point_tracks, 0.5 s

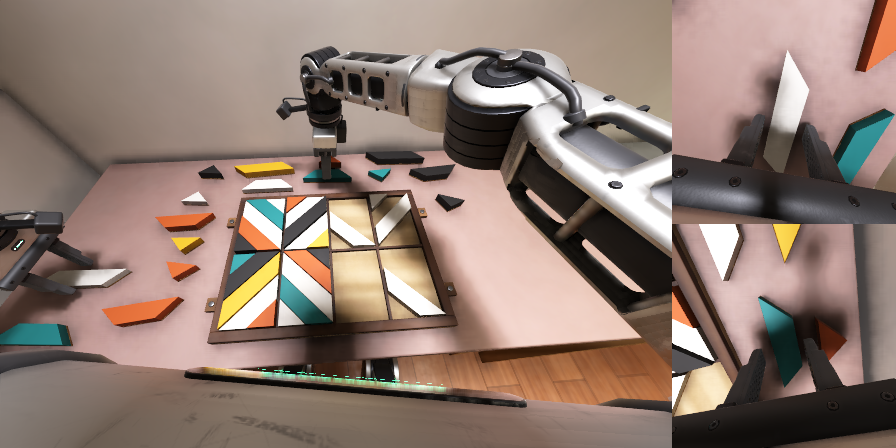R -23 -142 556, 0 57 82, -2 -82 57, 45. L -477 92 406, 0 57 82, 4 82 -57, 45. Base. Head 4 55. Camera 415, 0 -57 -82
0: (323.6, 119.7, 0.457)
1: (325.7, 174.8, 0.537)
2: (325.7, 157.1, 0.575)
10: (-12.2, 239.8, 0.308)
11: (59.9, 291.4, 0.387)
12: (82.7, 257.6, 0.424)
base: (0.000, 0.000, 0.000)
head: (0.070, 0.959)

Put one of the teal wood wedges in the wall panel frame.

10: (-7.4, 241.9, 0.312)
11: (63.0, 292.5, 0.392)
12: (85.2, 258.9, 0.429)
head: (0.069, 0.958)
